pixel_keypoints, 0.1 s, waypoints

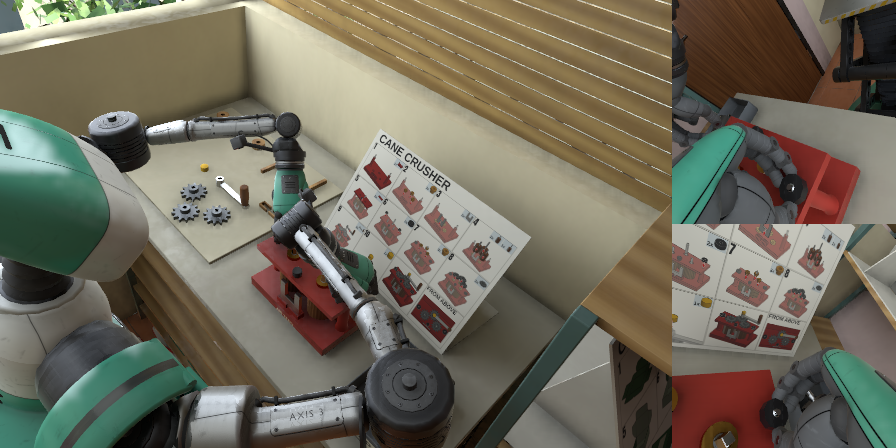R 24 134 903, -9 72 69, 99 3 10, 18, tips 8 30 123, 23 64 124, 6 61 123, -10 43 56, -22 42 51. L -113 18 1008, -10 73 68, -13 -68 72, 19, tips 9 -30 123, 24 -65 125, 6 -62 124, -10 -43 56, -22 -42 51. Base. Camera 846, 9 -72 -68

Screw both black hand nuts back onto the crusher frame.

R519538502506602503517602501t515514496i499495499m500498499r500500500l500500500 L447444499444505494445517504t504486496i498510497m500504499r500500500l500500500 B500500500
